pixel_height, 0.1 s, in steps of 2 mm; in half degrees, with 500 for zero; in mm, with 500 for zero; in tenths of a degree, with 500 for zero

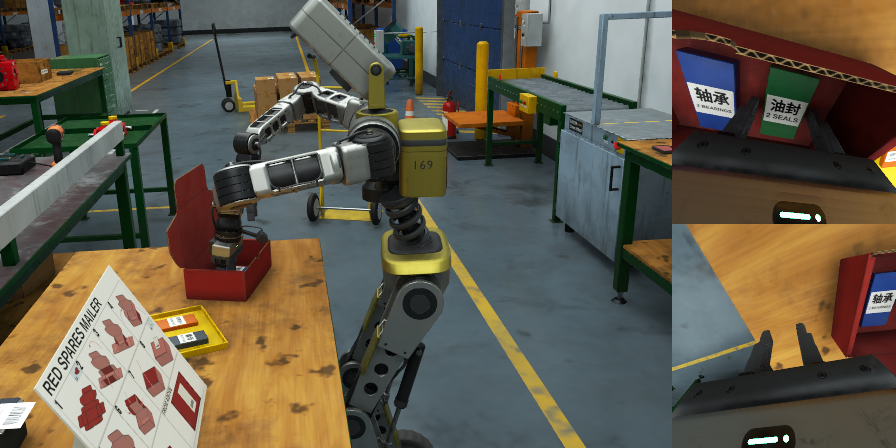R -262 598 1954, 0 100 0, -6 0 -100, 34. L -307 696 1686, -14 99 2, -18 0 -98, 68. Base. Camera 1514, -1 31 95, 100 3 0

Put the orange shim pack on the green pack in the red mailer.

R251214458 L225281410500500500500 B500500500
